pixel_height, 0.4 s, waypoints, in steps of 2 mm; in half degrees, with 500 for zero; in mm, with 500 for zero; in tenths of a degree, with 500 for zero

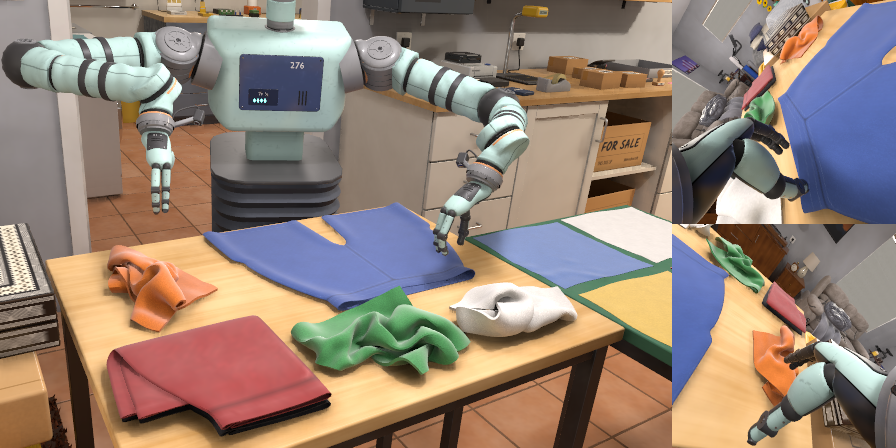R -284 399 1077, 0 100 0, 18 0 -98, 81, tips 13 -10 103, 18 89 104, 3 90 105. L 234 445 1050, -1 100 0, 70 0 71, 46, tips 13 -11 105, 18 -68 105, 4 -70 105. Base. Camera 1311, 2 37 93, 100 -6 0

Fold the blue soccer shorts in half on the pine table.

R163197456 L456245431500509499498t500500500i500500500m500503500
